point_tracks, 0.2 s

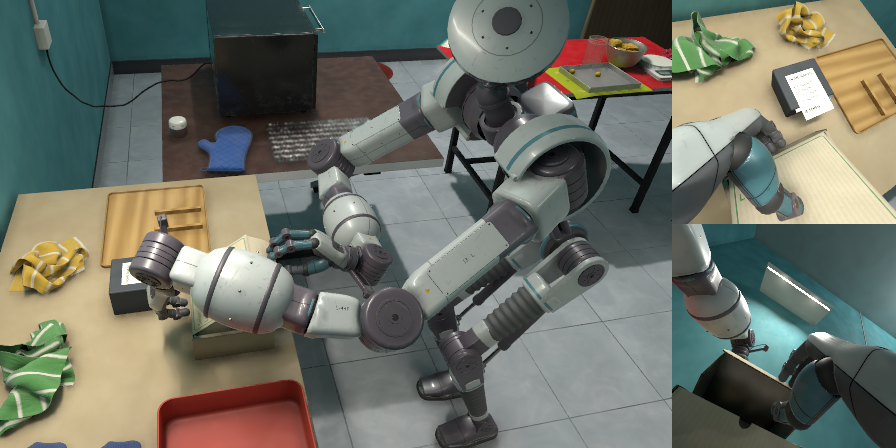R -135 88 1367, -96 28 -9, -16 -76 -63, 35, tips 22 30 153, 30 86 155, 6 85 154. L -309 159 1312, 53 23 82, 78 -51 -36, 87, tips 22 -4 153, 30 -111 155, 6 -112 154. Base. Camera 1047, 5 -79 -62
0: (326.3, 246.5, 1.377)
1: (279.6, 269.2, 1.384)
2: (274.3, 252.3, 1.350)
3: (0.022, 0.030, 0.153)
4: (0.030, 0.086, 0.155)
5: (0.006, 0.085, 0.154)
10: (155.2, 286.1, 1.214)
11: (213.8, 282.6, 1.293)
12: (180.5, 304.7, 1.332)
13: (0.022, -0.004, 0.153)
14: (0.030, -0.111, 0.155)
15: (0.006, -0.112, 0.154)
base: (0.000, 0.000, 0.000)

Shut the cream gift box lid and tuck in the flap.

0: (322.2, 252.4, 1.378)
1: (275.2, 274.2, 1.386)
2: (270.1, 257.7, 1.351)
4: (0.030, 0.085, 0.155)
10: (155.8, 286.3, 1.214)
11: (214.1, 283.0, 1.294)
12: (180.7, 304.7, 1.332)
13: (0.020, -0.005, 0.153)
14: (0.030, -0.112, 0.155)
15: (0.006, -0.111, 0.154)
